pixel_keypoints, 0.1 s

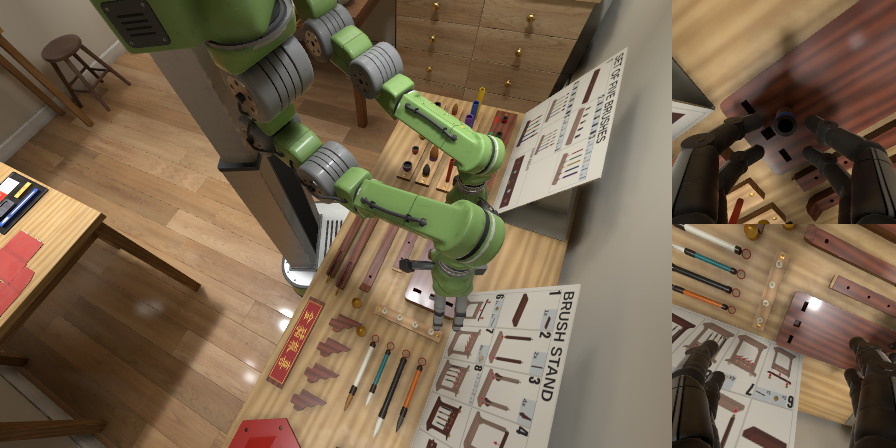R 219 132 683, 15 47 87, 7 -88 47, 126, tips 18 -74 147, 18 74 147, -18 74 147, -18 -74 147. L 331 -13 890, 17 51 84, -88 47 -11, 41, tips 19 28 147, 18 -29 146, -18 -28 146, -18 28 147. Base. Camera 866, -15 -47 -87

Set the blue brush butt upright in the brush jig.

R615564500i500500500m500500500r500500500 L631454495612500499633482500t500500500i500500500m500500500r500499500 B500500500
